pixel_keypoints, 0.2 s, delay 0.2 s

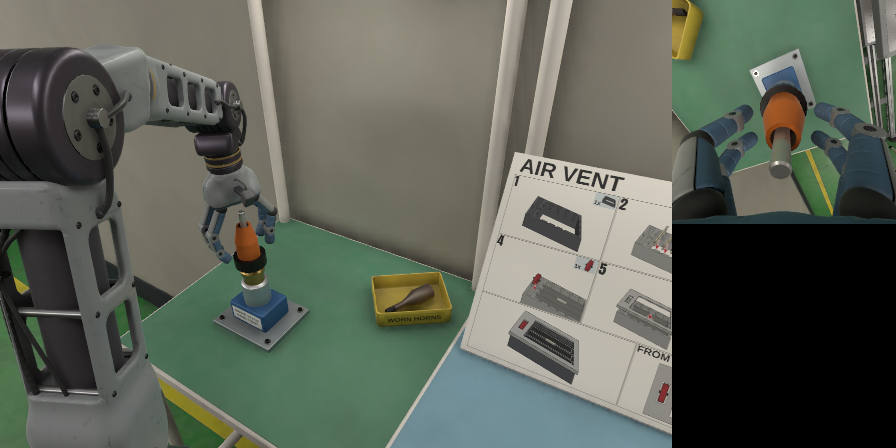R -168 33 882, 10 85 52, -82 37 -44, 68, tips 18 -42 147, 18 42 147, -18 41 147, -18 -41 146. Camera 684, -6 -83 -55

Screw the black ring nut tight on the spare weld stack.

R381458516418525520393563495t500499500i500500500r500500500
